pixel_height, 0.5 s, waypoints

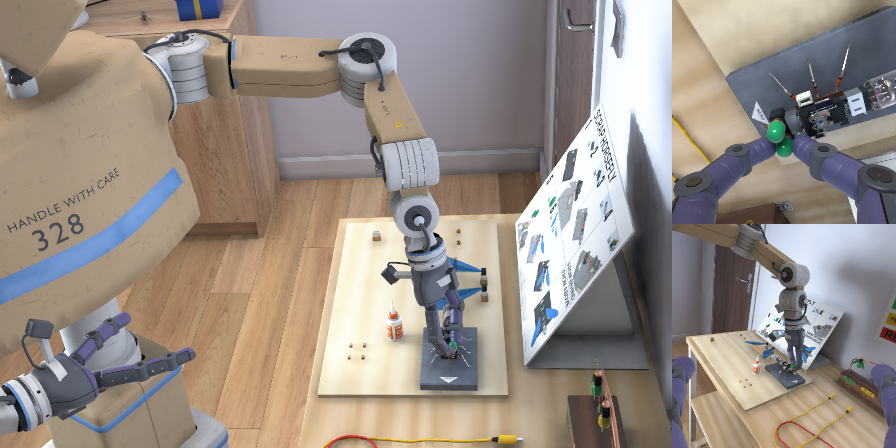R -297 701 870, 73 7 68, 68 -15 -72, 126, tips 0 -74 146, 0 74 147. L 87 953 1112, 19 97 -16, 46 5 88, 11, tips 0 14 145, 0 -13 146. Base. Camera 1030, -5 54 84, 100 10 0

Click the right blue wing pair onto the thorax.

R149337329500500500500 L455313117500495497504t500502500i500498500 B500500500
